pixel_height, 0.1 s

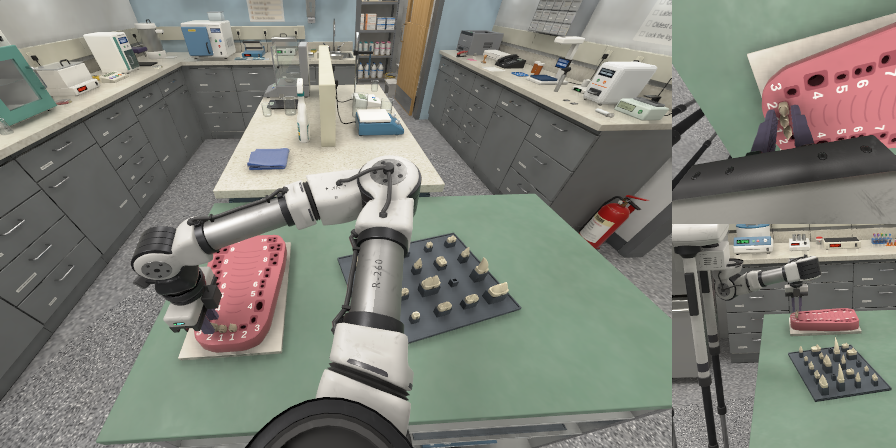R -269 520 264, 0 100 1, -7 -1 100, 21. Base. Head -3 42. Camera 608, 0 67 74, 100 0 0

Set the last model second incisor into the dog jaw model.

R216315111500499500505 B500500500 E500500
